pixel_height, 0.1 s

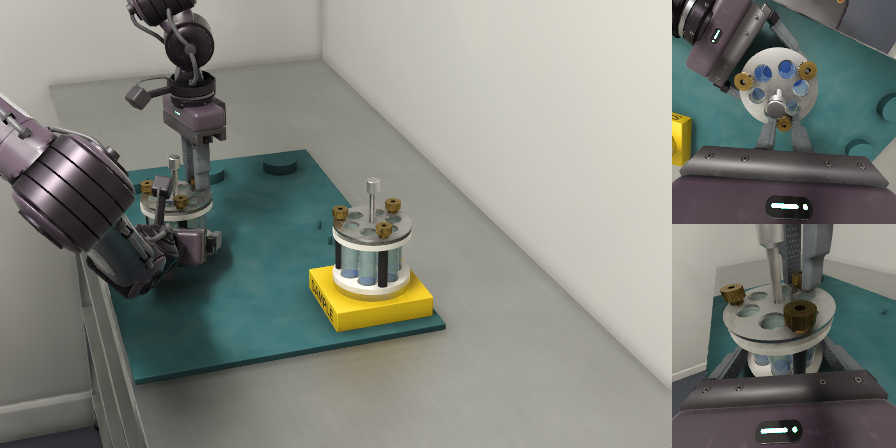R -233 715 1404, 6 35 94, 100 0 -6, 103. L -204 634 1440, 0 100 0, -55 0 84, 20. Base. Camera 748, 0 44 90, 100 0 0

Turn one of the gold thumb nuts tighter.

R177237034500499500492 L197177115500521500515 B500500500
